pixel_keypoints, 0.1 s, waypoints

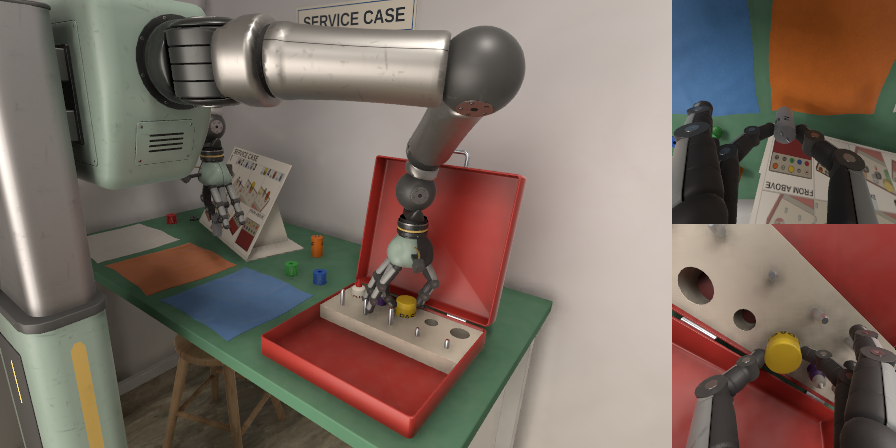R 145 159 866, -3 95 31, -100 0 -8, 36, tips 0 -29 145, 23 80 145, 0 25 146, -23 80 145. L -318 -23 1111, -2 95 31, -72 -23 65, 20, tips 0 20 145, 23 -85 143, 0 -17 146, -23 -85 143. Base. Camera 481, 2 -95 -31

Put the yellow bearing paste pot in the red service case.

R573535501579614501558615502t500509498i500500500m500488496r500500500 L377419500378484496382487504t500490497i500500500m500512496r500500500 B500500500
